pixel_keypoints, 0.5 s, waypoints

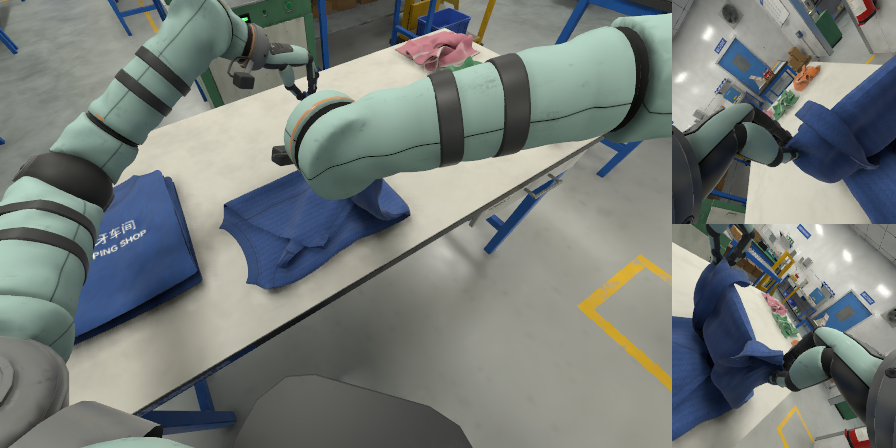R 60 -95 433, 16 35 92, 43 -87 25, 4, tips 13 28 105, 14 45 106, 4 45 104. L -54 -252 543, 26 43 87, -82 57 -3, 3, tips 12 -28 105, 18 -43 106, 4 -44 106. Base. Head 14 46. Camera 1308, -4 -56 -83

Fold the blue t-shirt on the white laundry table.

R559306526554401521559386518t503520492i503485494m500496498 L467201518485299515493292515t503477491i498513494m500508496 B474526499
